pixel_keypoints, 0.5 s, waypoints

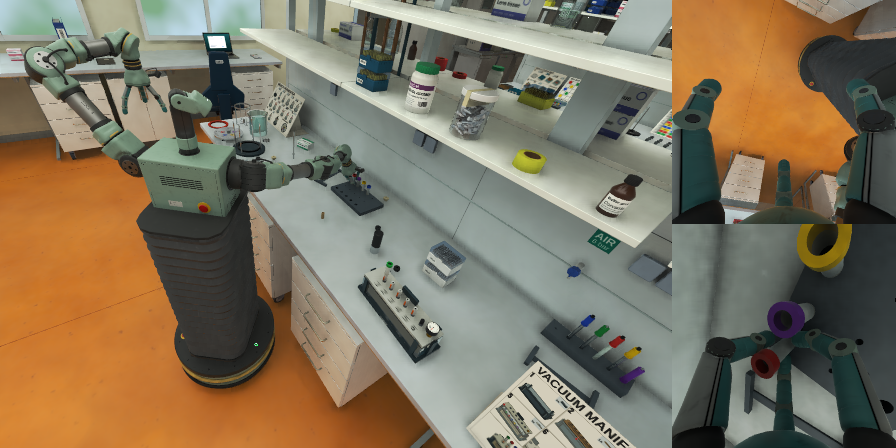R 105 -262 1821, 29 51 81, -82 57 -6, 23, tips 0 -20 145, 16 9 145, -16 10 145. L -808 -497 1286, -11 76 64, 99 13 1, 142, tips 0 82 147, 71 -41 147, -71 -41 147. Base. Camera 1903, 11 -76 -64

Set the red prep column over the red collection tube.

R511414500518431500514435500t500504501i496498501m502498501 L301278500 B500500500
